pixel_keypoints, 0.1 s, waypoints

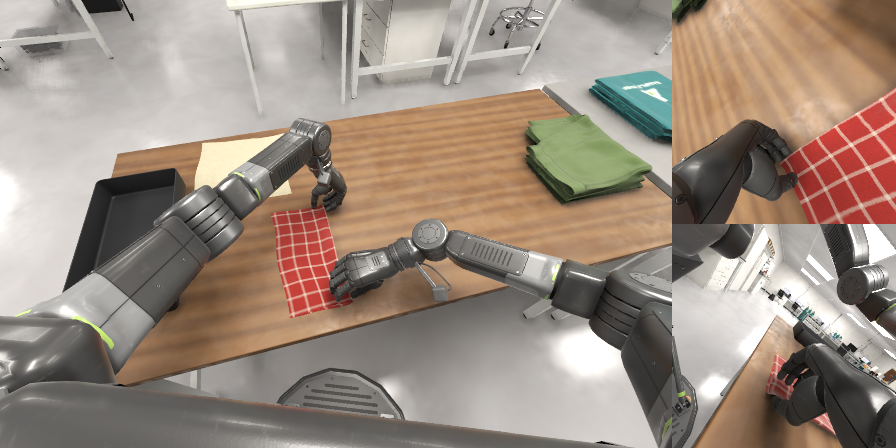R 25 158 653, -41 61 68, -88 -6 -48, 25, tips 15 27 124, 21 67 125, 4 67 125, -13 64 121, -28 66 109. L -40 -50 799, -41 61 68, -88 -6 -48, 25, tips 15 -27 125, 21 -68 125, 4 -66 125, -12 -65 121, -28 -66 110. Base. Head 6 54. Camera 648, 0 -58 -82

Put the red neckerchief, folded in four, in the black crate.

R536562500517602498502604503t500500500i500498499m500499501r500501500l500502500 L503424500479470503491472498t499500500i500502500m500499500r500499500l500498500 B500500500
